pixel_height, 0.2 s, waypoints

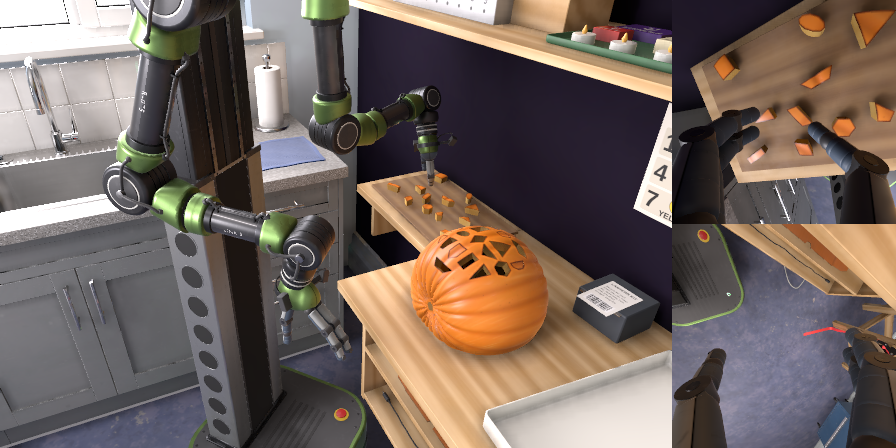R -50 711 726, 25 95 -19, 78 -31 -54, 126, tips 0 -75 146, 12 74 147, -12 74 147. L 284 674 1417, 16 95 27, -2 28 -96, 53, tips 0 36 145, 12 -35 147, -12 -35 147. Base. Camera 778, 0 52 86, 100 1 0

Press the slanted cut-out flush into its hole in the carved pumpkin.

R313342067i500500500m500500500 L429174099513543503501t500500500i500500500m500500500 B500500500
